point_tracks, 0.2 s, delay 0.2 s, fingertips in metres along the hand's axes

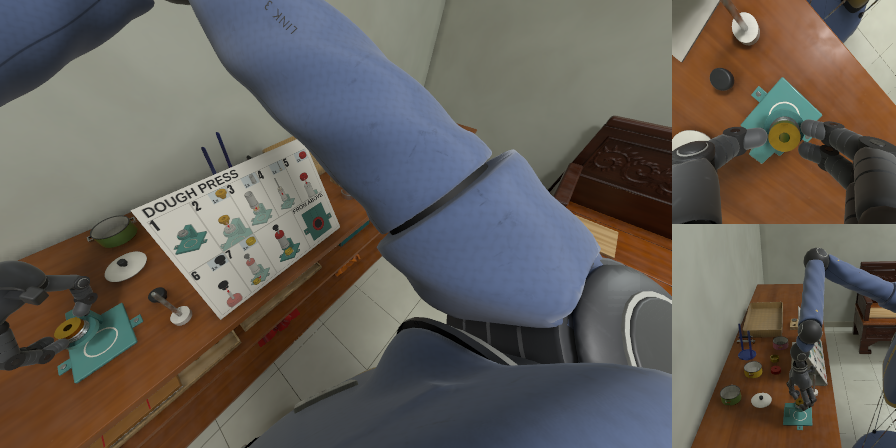R -524 202 438, -1 69 72, -10 72 -69, 39, tips 0 -32 166, 15 30 168, -15 30 167. Base. Camera 1353, 0 -69 -73
0: (1.0, 299.2, 0.351)
1: (80.2, 311.3, 0.458)
2: (52.2, 343.0, 0.417)
3 thumb: (0.000, -0.032, 0.166)
4 index: (0.015, 0.030, 0.168)
5 middle: (-0.015, 0.030, 0.167)
base: (0.000, 0.000, 0.000)

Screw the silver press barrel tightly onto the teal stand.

0: (1.1, 299.2, 0.351)
1: (102.3, 286.6, 0.496)
2: (20.7, 378.6, 0.379)
3 thumb: (0.000, -0.088, 0.177)
4 index: (0.015, 0.085, 0.179)
5 middle: (-0.015, 0.086, 0.179)
